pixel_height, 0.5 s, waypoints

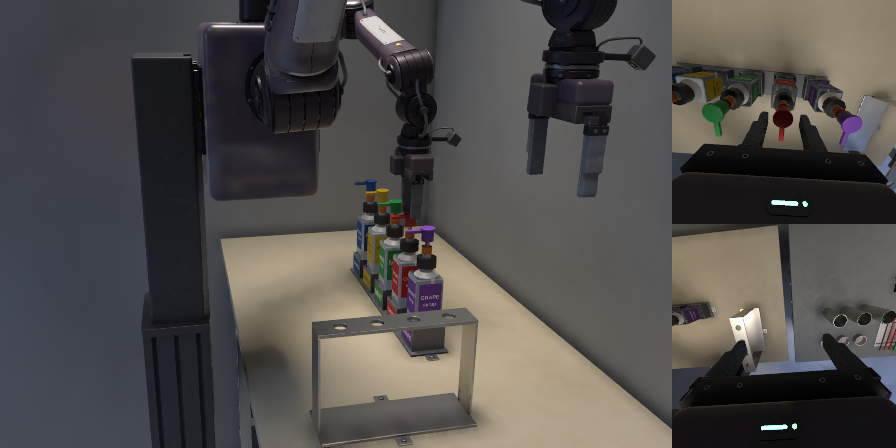R 282 185 813, 0 100 0, 23 0 -97, 110. L 157 374 1318, -1 100 0, 23 0 -97, 44. Base. Camera 634, 0 29 96, 100 -1 0

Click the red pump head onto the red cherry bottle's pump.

R558174450500500500500 L396191313500500500500 B500500500
